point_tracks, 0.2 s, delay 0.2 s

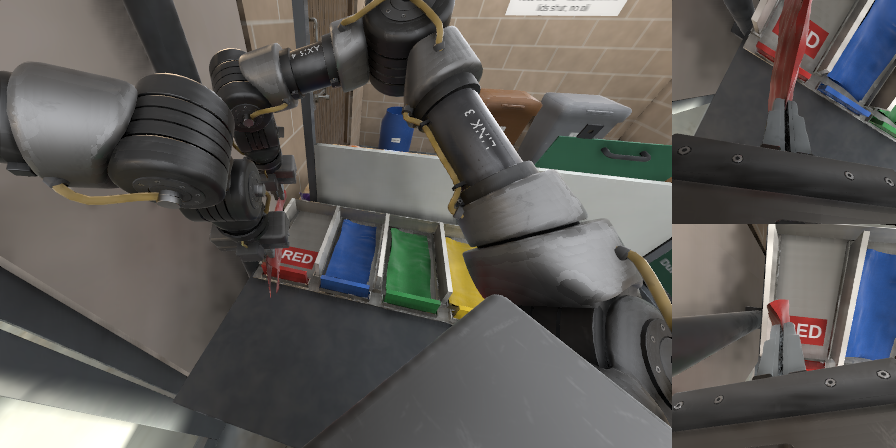R -149 -77 588, -2 46 89, 100 -5 5, 2. L -136 55 446, -2 45 89, 100 -5 5, 2. Base. Head -32 43. Camera 564, 0 -73 -68
0: (266.7, 161.9, 0.481)
1: (273.9, 194.0, 0.588)
2: (282.4, 193.6, 0.589)
10: (247.0, 223.8, 0.339)
11: (272.3, 250.4, 0.447)
12: (261.0, 251.0, 0.446)
base: (0.000, 0.000, 0.000)
head: (-0.551, 0.749)

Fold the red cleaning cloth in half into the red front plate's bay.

0: (269.2, 161.4, 0.478)
1: (276.1, 193.5, 0.584)
2: (283.9, 193.2, 0.585)
10: (250.1, 224.3, 0.336)
11: (274.0, 250.9, 0.444)
12: (263.7, 251.4, 0.443)
base: (-0.001, 0.000, -0.001)
head: (-0.549, 0.749)
